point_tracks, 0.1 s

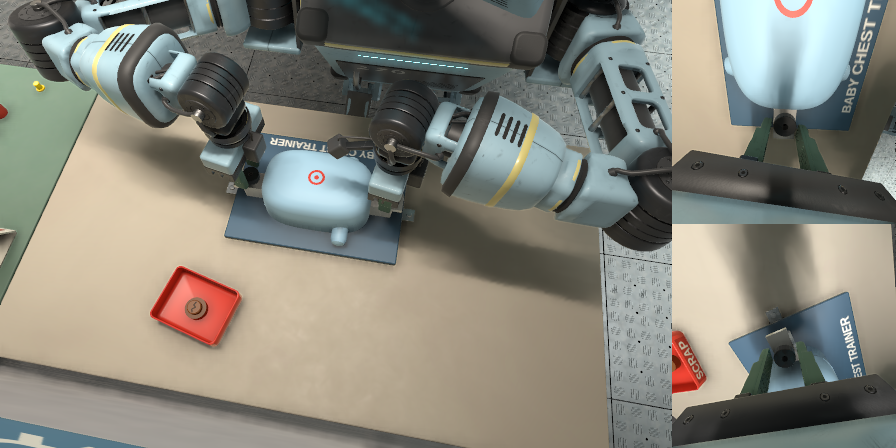R -152 -90 759, 2 38 92, 35 -87 36, 35. L 89 -49 740, 2 39 92, 35 -87 36, 34. Base. Camera 741, -2 -38 -92
0: (229.3, 129.9, 0.649)
1: (239.0, 183.9, 0.750)
2: (252.4, 157.5, 0.769)
10: (395.7, 155.7, 0.629)
11: (393.2, 180.1, 0.749)
12: (383.2, 207.7, 0.730)
base: (0.000, 0.000, 0.000)

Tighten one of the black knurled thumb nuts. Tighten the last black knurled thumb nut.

0: (228.7, 131.5, 0.647)
1: (246.0, 186.2, 0.748)
2: (244.4, 158.4, 0.769)
10: (395.5, 153.8, 0.629)
11: (385.3, 177.6, 0.750)
12: (391.0, 206.6, 0.729)
